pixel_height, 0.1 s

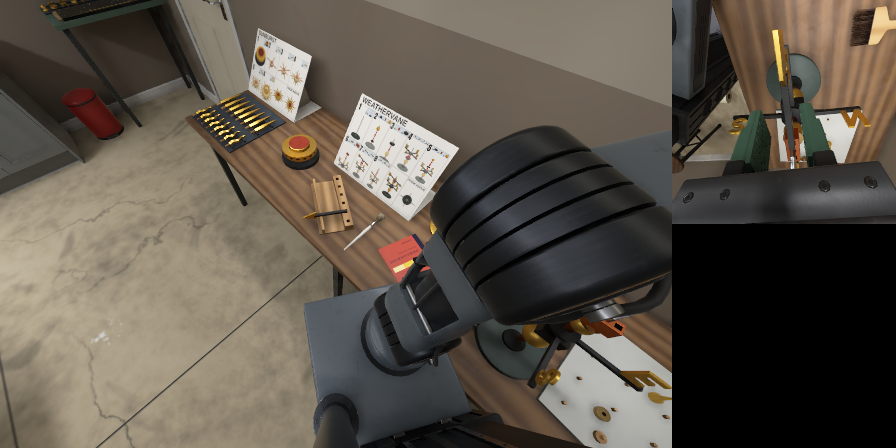R 425 406 180, -7 100 0, 69 5 73, 32. Base. Camera 786, 0 84 54, 100 0 0

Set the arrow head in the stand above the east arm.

R539240376499492512500 B500500500
